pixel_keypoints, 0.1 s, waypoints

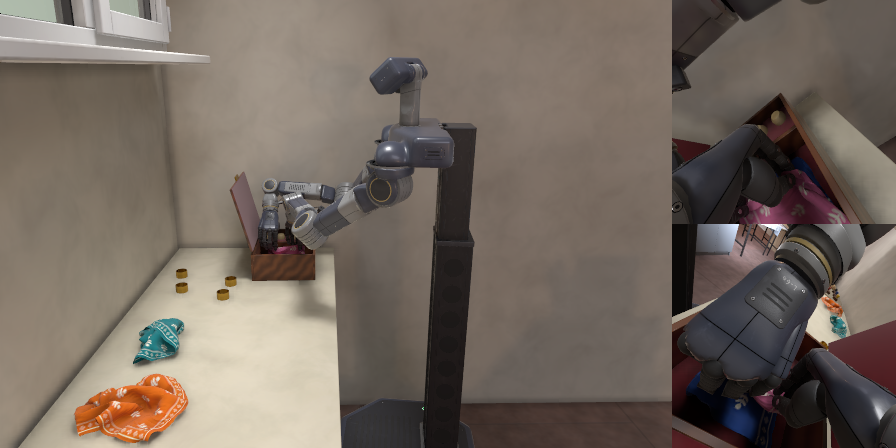R -240 89 1988, 0 96 28, 2 28 -96, 0, tips 17 36 123, 21 49 125, 4 43 124, -13 47 122, -28 49 110. L -140 86 2005, 0 95 30, 3 30 -95, 0, tips 15 -34 123, 21 -47 124, 5 -45 125, -13 -47 122, -28 -50 109. Base. Camera 1542, 0 -96 -29

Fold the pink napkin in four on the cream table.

R435467478437513479436514479t503535481i497477488m501492495r500500500l500501500 L462466479462514476462510482t504466483i497521489m500509495r500500500l500500500 B500500500
